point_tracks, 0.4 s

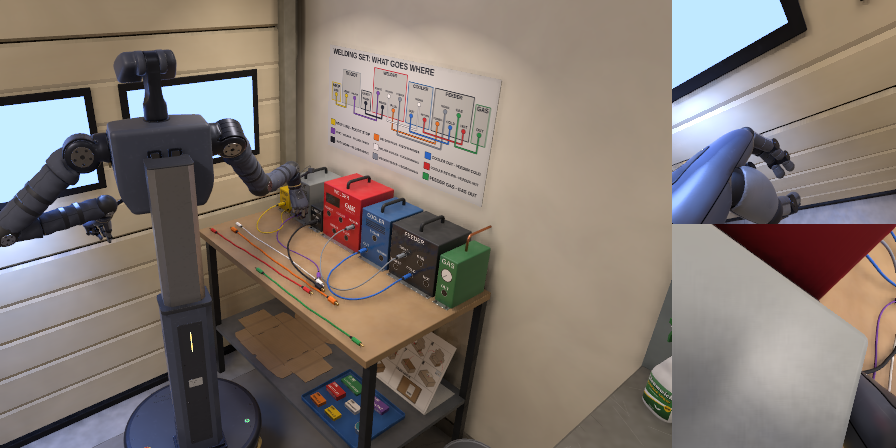R -169 -48 2503, -22 64 74, 55 70 -45, 10, tips 13 34 124, 23 59 125, 6 60 125, -10 42 56, -22 41 51. L -849 49 2008, 0 80 61, 81 35 -47, 23, tips 15 -27 125, 24 -66 126, 7 -66 125, -10 -40 66, -22 -40 59. Base. Camera 1938, 3 -90 -44
0: (302.7, 194.8, 2.415)
1: (296.4, 210.2, 2.510)
2: (299.9, 214.8, 2.497)
3: (0.013, 0.034, 0.124)
4: (0.023, 0.059, 0.125)
5: (0.006, 0.060, 0.125)
6: (-0.010, 0.042, 0.056)
7: (-0.022, 0.041, 0.051)
10: (95.9, 210.0, 1.936)
11: (108.3, 238.5, 1.998)
12: (101.0, 234.2, 2.019)
13: (0.015, -0.027, 0.125)
14: (0.024, -0.066, 0.126)
15: (0.007, -0.066, 0.125)
16: (-0.010, -0.040, 0.066)
17: (-0.022, -0.040, 0.059)
base: (0.000, 0.000, 0.000)

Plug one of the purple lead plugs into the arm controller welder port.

0: (304.2, 193.7, 2.423)
1: (298.5, 209.8, 2.516)
2: (300.8, 212.8, 2.507)
3: (0.019, 0.066, 0.109)
4: (0.021, 0.043, 0.119)
5: (0.006, 0.045, 0.117)
6: (-0.010, 0.043, 0.056)
10: (96.0, 209.9, 1.936)
11: (108.5, 238.5, 1.998)
12: (101.1, 234.2, 2.019)
13: (0.015, -0.028, 0.125)
17: (-0.022, -0.040, 0.060)
